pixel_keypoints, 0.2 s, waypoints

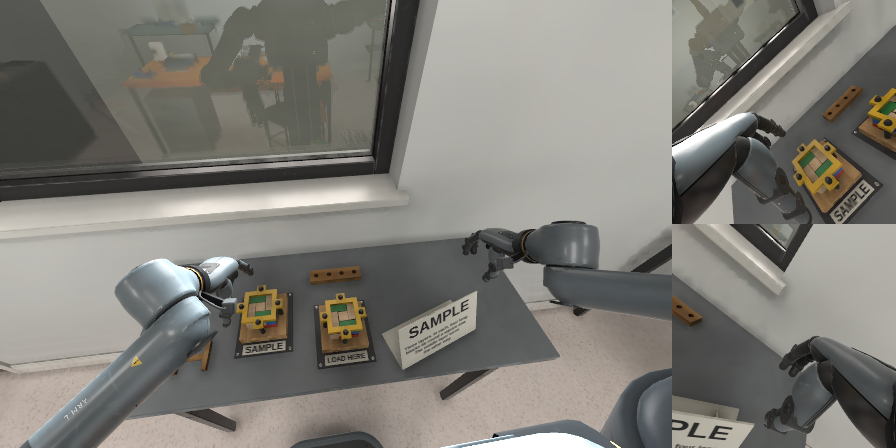R 349 95 633, -1 69 72, -13 -71 69, 62, tips 16 8 123, 27 86 125, 6 86 125, -13 40 66. L -217 152 562, 2 69 72, -7 72 -69, 71, tips 17 13 122, 29 -105 124, 6 -44 74, -13 -40 66. Base. Camera 1518, 0 -69 -72

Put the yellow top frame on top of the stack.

done
